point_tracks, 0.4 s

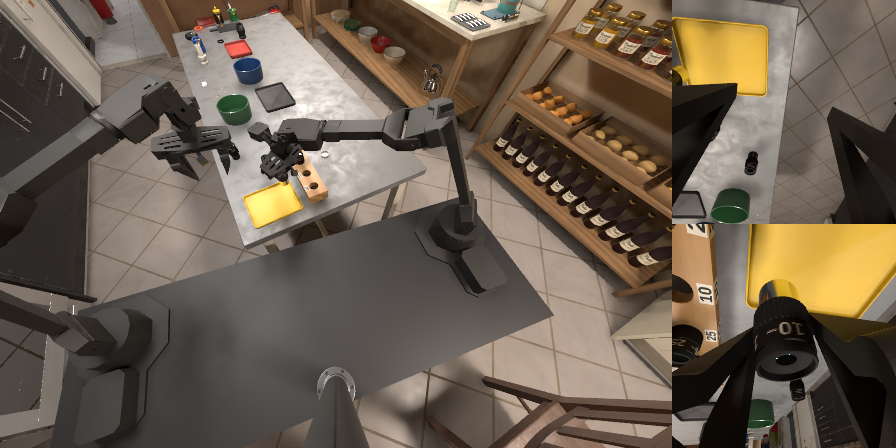R -178 -164 750, -28 30 91, -56 72 -42, 37. L -307 -127 567, -5 49 87, -95 25 -20, 66. Camera 689, 0 -50 -87
0: (283.3, 151.0, 0.641)
1: (286.0, 167.3, 0.762)
2: (274.5, 178.3, 0.738)
10: (185.1, 130.5, 0.463)
11: (191.4, 175.2, 0.559)
12: (228.3, 167.8, 0.576)

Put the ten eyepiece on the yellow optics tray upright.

0: (276.5, 170.6, 0.664)
1: (278.7, 184.6, 0.783)
2: (269.7, 195.7, 0.760)
10: (185.1, 130.4, 0.463)
11: (191.4, 175.1, 0.559)
12: (228.3, 167.8, 0.576)
